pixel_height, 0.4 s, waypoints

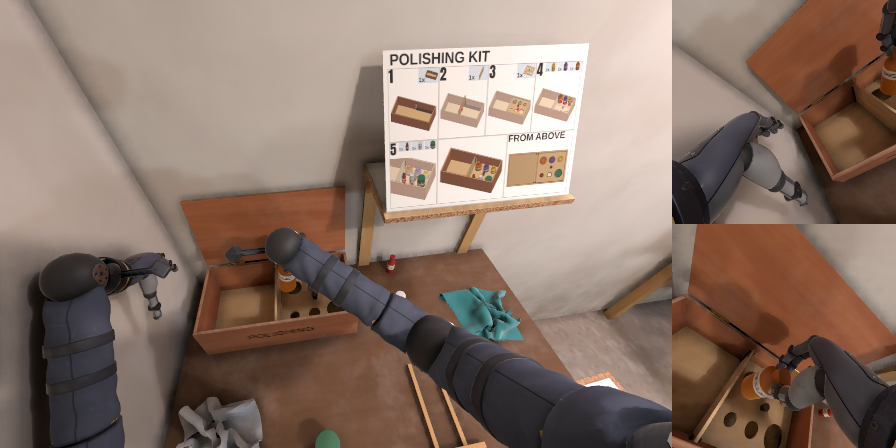R -128 583 454, 0 100 5, -17 -4 99, 19, tips 16 29 124, 24 64 125, 6 63 125, -10 43 56, -22 41 51. L -381 531 339, 0 100 0, 17 0 -99, 96, tips 15 12 123, 21 -106 124, 4 -106 125, -13 -107 122, -28 -104 102. Base. Head -10 44. Camera 808, 0 70 72, 100 0 0

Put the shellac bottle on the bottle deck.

R289263170501500501485t503521493i498487495m500489495r500500500l500500500 L164288278 B500500500
